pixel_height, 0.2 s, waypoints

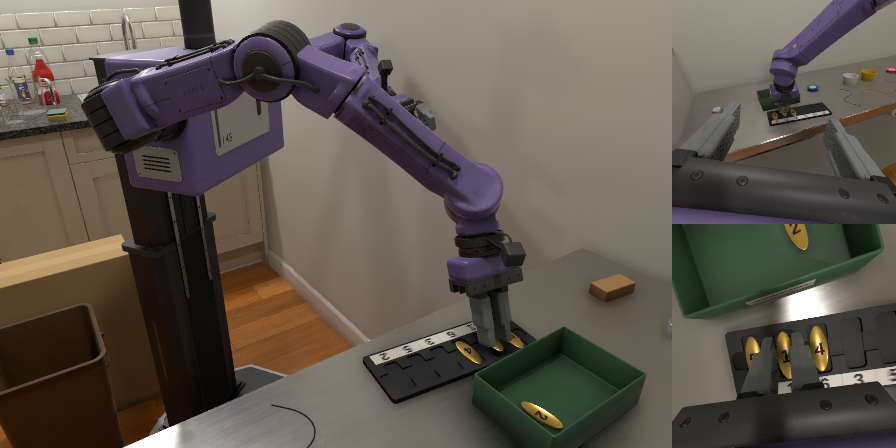R 220 471 598, 15 93 -34, -91 0 -41, 18. L 128 260 961, 21 13 -97, -95 25 -17, 94. Camera 501, -1 43 90, 100 3 0

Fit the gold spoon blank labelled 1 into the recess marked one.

R493338022500500500482
